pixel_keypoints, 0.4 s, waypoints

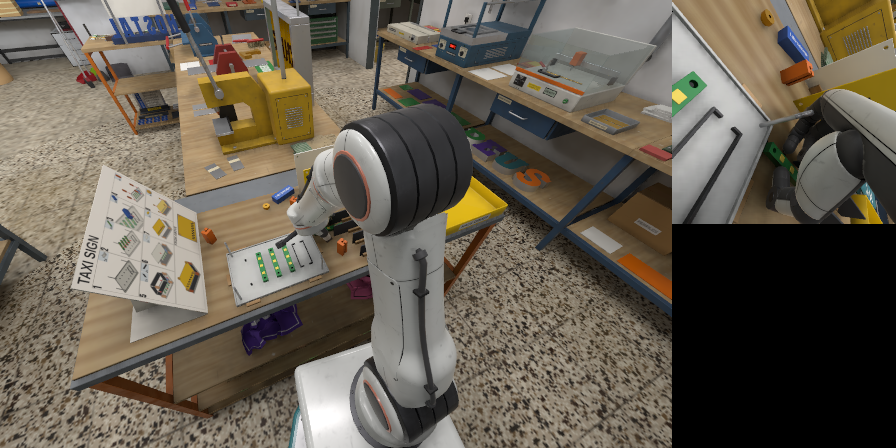R -39 23 916, 38 49 79, -37 -70 61, 10, tips 24 44 155, 25 89 156, 9 61 105, -14 57 94, -30 55 84. Base. Head -17 48. Camera 711, 0 -66 -75

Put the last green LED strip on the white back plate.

R473482502490512505488506498t501506500i501493501m500500500r500500500l500501499 B500500500
